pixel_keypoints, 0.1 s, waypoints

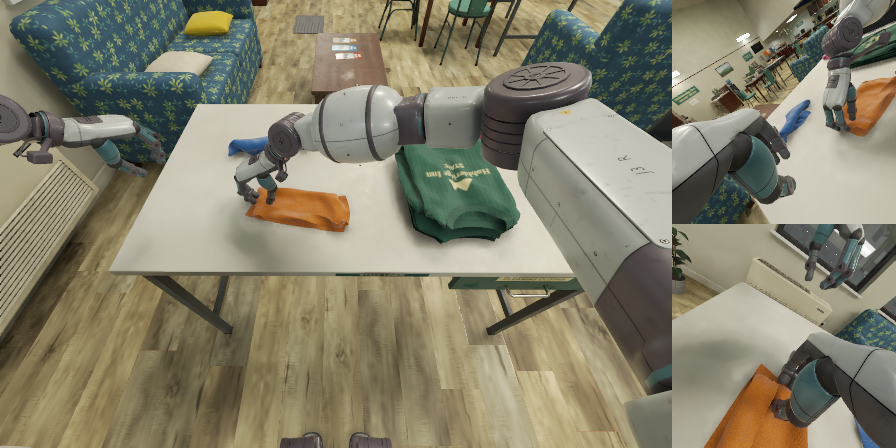R -223 -76 789, -2 58 82, -99 -14 8, 27, tips 22 34 153, 30 81 154, 6 80 155. L -468 -150 665, 11 45 89, -56 76 -32, 30, tips 21 -33 153, 30 -83 155, 6 -83 155. Base. Head 0 55. Camera 1423, 0 -57 -82

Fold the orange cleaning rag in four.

R417417505432463505420460504t500504500i500496500m500495500 L271354503305419502321399502t500500500i500500500m500500500 B500500500 E500499
